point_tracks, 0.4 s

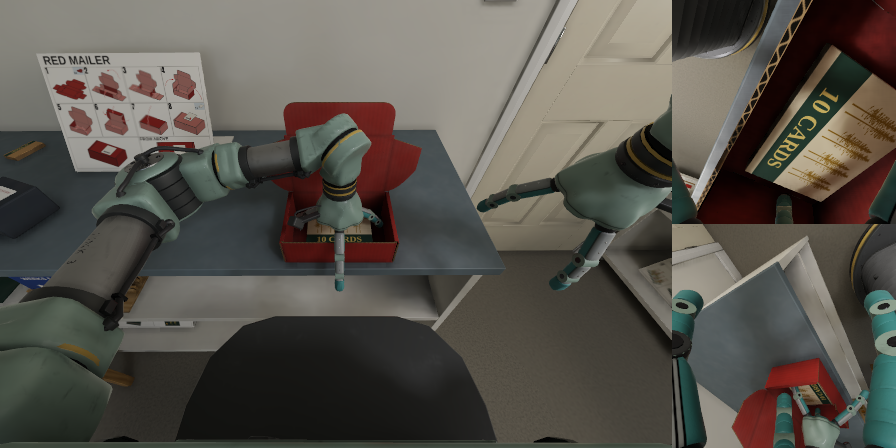R 309 7 388, 0 44 90, -87 45 -22, 142, tips 0 -82 147, 71 41 147, -71 41 147. L 6 47 563, 0 71 71, -87 -35 35, 142, tips 0 109 127, 95 -55 129, -94 -54 130. Base. Head 0 49. Camera 1272, 0 -66 -75
0: (616.3, 181.0, 0.280)
1: (573.8, 204.2, 0.405)
2: (499.8, 252.9, 0.370)
3: (0.000, -0.082, 0.147)
4: (0.071, 0.041, 0.147)
5: (-0.071, 0.041, 0.147)
10: (338.3, 202.9, 0.478)
11: (307.2, 231.0, 0.591)
12: (371.5, 259.2, 0.535)
13: (0.000, 0.109, 0.127)
14: (0.095, -0.055, 0.129)
15: (-0.094, -0.054, 0.130)
base: (0.000, 0.000, 0.000)
head: (0.001, 0.849)

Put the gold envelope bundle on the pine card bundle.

0: (616.3, 181.0, 0.280)
1: (573.7, 204.2, 0.405)
2: (499.7, 253.0, 0.370)
3: (0.000, -0.083, 0.146)
4: (0.071, 0.042, 0.147)
10: (338.3, 192.5, 0.458)
11: (306.2, 223.7, 0.572)
12: (372.8, 252.0, 0.515)
13: (0.000, 0.110, 0.126)
15: (-0.095, -0.055, 0.128)
